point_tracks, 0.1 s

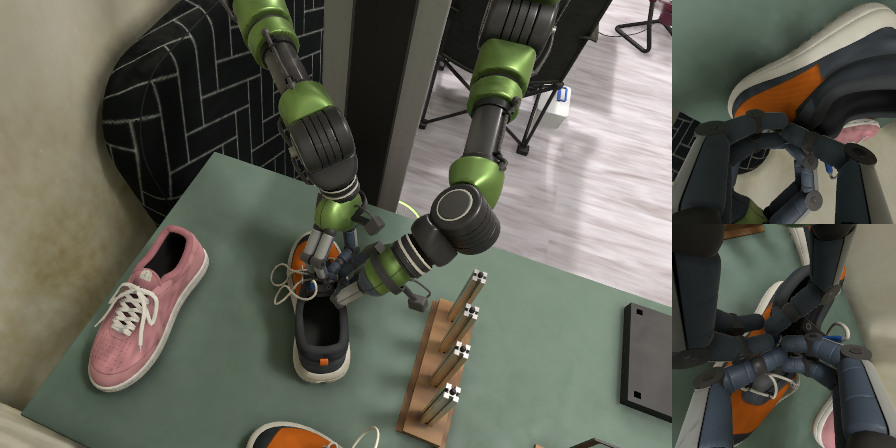R -13 89 763, -17 95 26, -63 10 -77, 0, tips 0 -6 129, 12 6 132, -12 3 130. L 11 94 765, -54 26 80, -57 58 -58, 0, tips 0 7 129, 12 -5 130, -12 -7 131. Base. Camera 790, 4 -56 -83
0: (339.9, 206.6, 0.732)
1: (331.0, 276.4, 0.771)
2: (323.1, 278.7, 0.755)
3: (0.000, -0.006, 0.129)
4: (0.012, 0.006, 0.132)
5: (-0.012, 0.003, 0.130)
10: (388.6, 267.0, 0.669)
11: (338.3, 284.9, 0.759)
12: (345.2, 276.9, 0.771)
13: (0.000, 0.007, 0.129)
14: (0.012, -0.005, 0.130)
15: (-0.012, -0.007, 0.131)
base: (0.000, 0.000, 0.000)

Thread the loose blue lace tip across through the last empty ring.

0: (339.9, 206.6, 0.732)
1: (331.1, 276.4, 0.771)
2: (323.0, 278.7, 0.755)
3: (0.000, -0.011, 0.129)
4: (0.012, 0.010, 0.130)
5: (-0.012, 0.010, 0.130)
10: (388.6, 267.0, 0.669)
11: (338.4, 285.0, 0.759)
12: (345.3, 277.0, 0.771)
13: (0.000, 0.006, 0.128)
15: (-0.012, -0.006, 0.131)
